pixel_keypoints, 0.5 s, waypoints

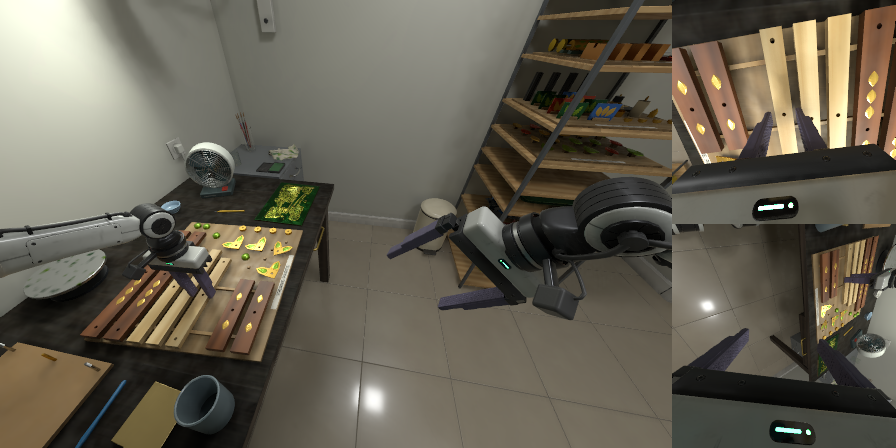R 158 100 420, -46 42 78, -71 -70 -4, 128. L -376 190 627, 0 76 65, -99 -7 8, 43. Base. Camera 597, 0 -76 -65

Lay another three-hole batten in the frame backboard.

R645549499 L349563513363603509371604515 B500500500
